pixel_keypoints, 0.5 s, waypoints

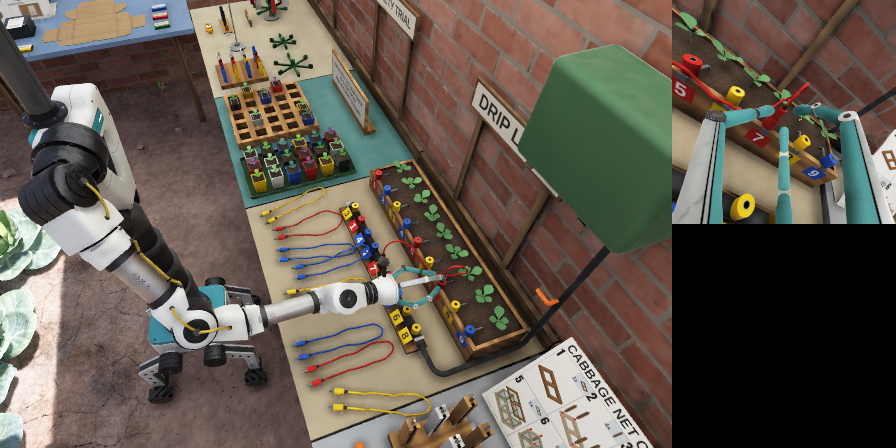R 283 159 1164, 92 -10 39, 36 64 -68, 34, tips 0 -24 200, 20 12 199, -20 12 200. Base. Camera 1156, -1 -62 -79

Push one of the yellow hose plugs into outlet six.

R534584431562579453570599459t500499500i500500500m500500500 B500500500
